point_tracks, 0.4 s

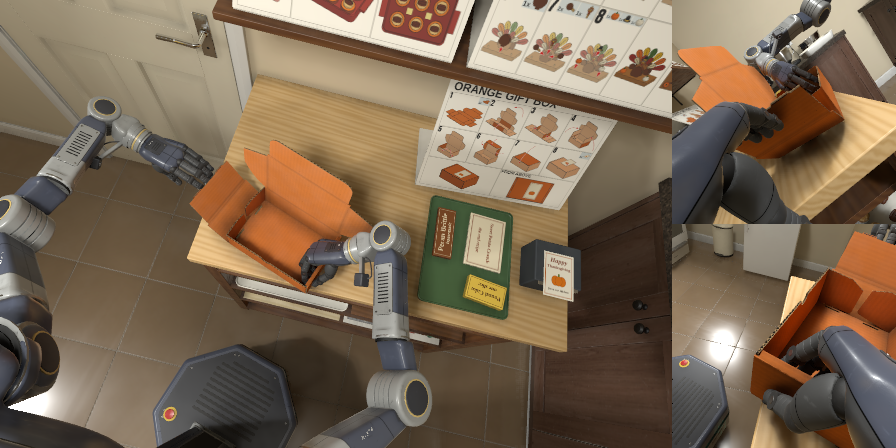R -55 134 945, -30 66 69, -92 -40 -1, 2, tips 23 40 123, 26 58 126, 4 55 124, -12 53 120, -28 52 109. L -358 -98 964, 40 55 73, -80 -19 58, 96, tips 15 12 123, 21 -105 124, 4 -106 125, -12 -107 121, -28 -104 102. Base. Camera 1876, 9 -35 -93
0: (326.0, 247.7, 0.863)
1: (316.3, 280.0, 0.945)
2: (307.9, 276.4, 0.945)
3: (0.023, 0.040, 0.123)
4: (0.026, 0.058, 0.126)
5: (0.004, 0.055, 0.124)
6: (-0.012, 0.053, 0.120)
7: (-0.028, 0.052, 0.109)
10: (154.3, 150.4, 0.876)
11: (177.3, 180.5, 0.997)
12: (204.6, 186.6, 0.931)
13: (0.015, 0.012, 0.123)
14: (0.021, -0.105, 0.124)
15: (0.004, -0.106, 0.125)
16: (-0.012, -0.107, 0.121)
17: (-0.028, -0.104, 0.102)
base: (0.000, 0.000, 0.000)

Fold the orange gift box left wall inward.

0: (325.3, 248.9, 0.870)
1: (315.8, 280.9, 0.953)
2: (308.3, 277.7, 0.953)
3: (0.020, 0.068, 0.109)
4: (0.020, 0.038, 0.117)
5: (0.005, 0.049, 0.121)
6: (-0.011, 0.051, 0.120)
10: (164.9, 147.6, 0.841)
11: (182.8, 176.7, 0.964)
12: (212.9, 188.2, 0.904)
15: (0.003, -0.107, 0.124)
16: (-0.012, -0.107, 0.122)
17: (-0.028, -0.105, 0.103)
